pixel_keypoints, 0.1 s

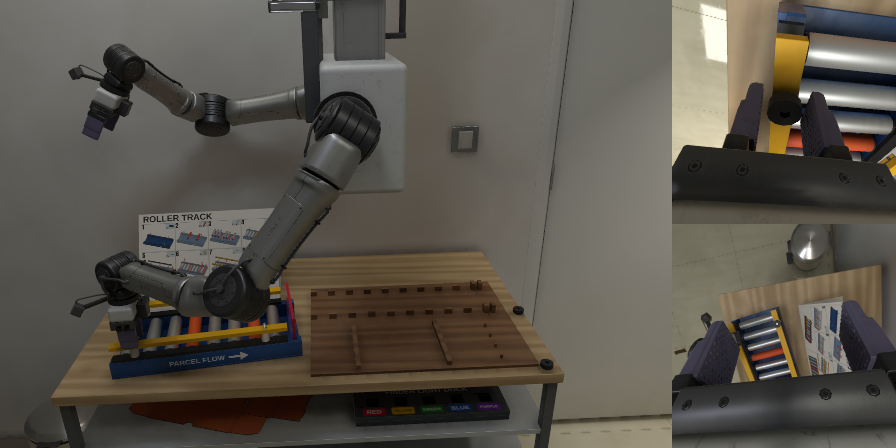R -583 -237 1349, -48 82 31, -3 -37 93, 94. L -474 264 1270, 3 93 37, -10 -37 92, 37. Base. Camera 810, -3 -93 -37

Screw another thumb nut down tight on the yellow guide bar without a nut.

R281290500 L288601500293659497299677503 B500500500
